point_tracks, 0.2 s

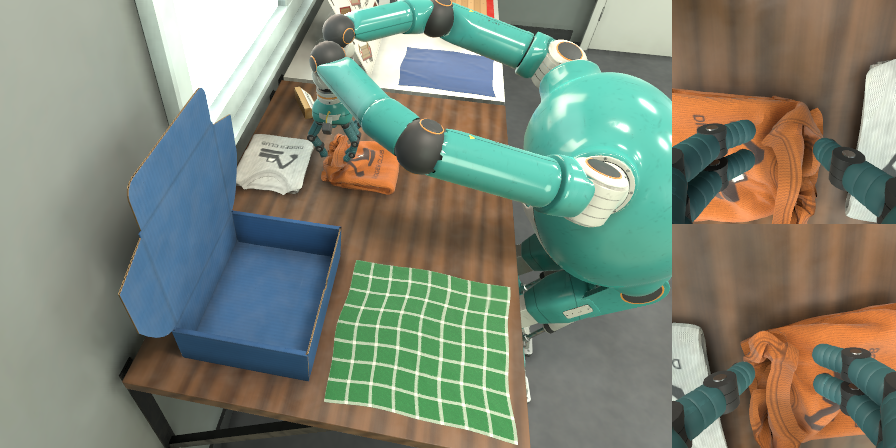R 22 -256 1258, 7 71 70, 98 8 -18, 40, tips 0 -29 146, 12 28 147, -12 28 147. L -1 -169 1172, 7 70 71, -98 -10 19, 40, tips 0 29 146, 12 -28 147, -12 -28 147. Base. Camera 825, 1 -69 -72
0: (340.9, 78.3, 1.175)
1: (332.2, 121.3, 1.263)
2: (355.5, 122.2, 1.253)
3: (0.000, -0.029, 0.146)
4: (0.012, 0.028, 0.147)
5: (-0.012, 0.028, 0.147)
10: (331.0, 107.3, 1.086)
11: (322.3, 150.4, 1.177)
12: (347.2, 152.1, 1.166)
13: (0.000, 0.029, 0.146)
14: (0.012, -0.028, 0.147)
15: (-0.012, -0.028, 0.147)
base: (0.000, 0.000, 0.000)

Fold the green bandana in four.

0: (349.0, 73.6, 1.166)
1: (337.1, 116.3, 1.255)
2: (360.7, 118.3, 1.247)
4: (0.012, 0.027, 0.147)
10: (339.7, 104.1, 1.073)
11: (327.0, 147.0, 1.164)
12: (352.3, 150.0, 1.156)
